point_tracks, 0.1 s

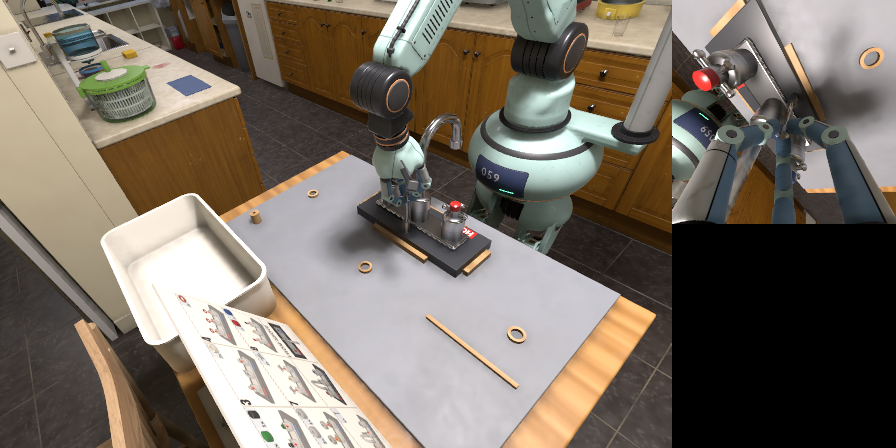R 146 -59 755, 30 59 74, -90 -7 42, 9, tips 0 -12 146, 11 6 146, -12 6 146. Base. Camera 1472, -12 -74 -66
0: (394.9, 151.5, 0.666)
1: (412.3, 194.6, 0.749)
2: (398.3, 194.1, 0.761)
3: (0.000, -0.012, 0.146)
4: (0.011, 0.006, 0.146)
5: (-0.012, 0.006, 0.146)
base: (0.000, 0.000, 0.000)

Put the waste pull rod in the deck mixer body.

0: (394.9, 152.5, 0.667)
1: (410.0, 195.3, 0.752)
2: (400.5, 195.0, 0.761)
3: (0.000, -0.004, 0.142)
4: (0.001, 0.001, 0.140)
5: (-0.002, 0.000, 0.141)
